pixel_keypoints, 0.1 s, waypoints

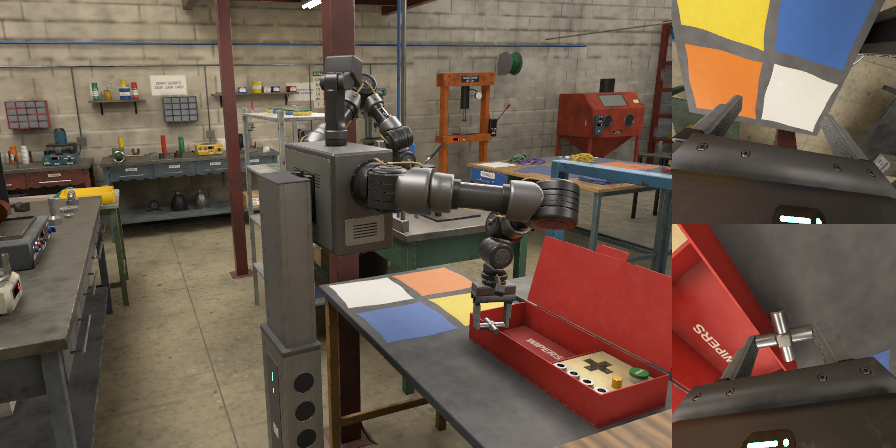R 438 280 1476, 2 97 25, -99 4 -11, 74. L 243 -26 1917, 3 97 24, -93 11 -35, 110. Base. Camera 773, -3 -97 -25

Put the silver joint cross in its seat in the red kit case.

R669589488680647489652651487 L565440500549491500580485501 B500500500
